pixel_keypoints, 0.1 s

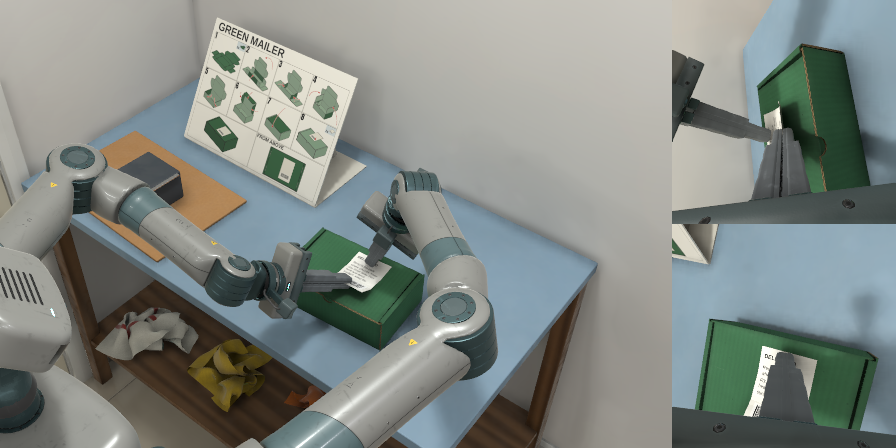R 72 67 1626, -24 46 85, 80 60 -10, 0. L 12 107 1573, 73 5 68, -30 92 25, 0. Base. Camera 1237, 0 -74 -67

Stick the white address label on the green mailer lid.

R554511502532548502540557502 L455584496501595498506572496 B500500500
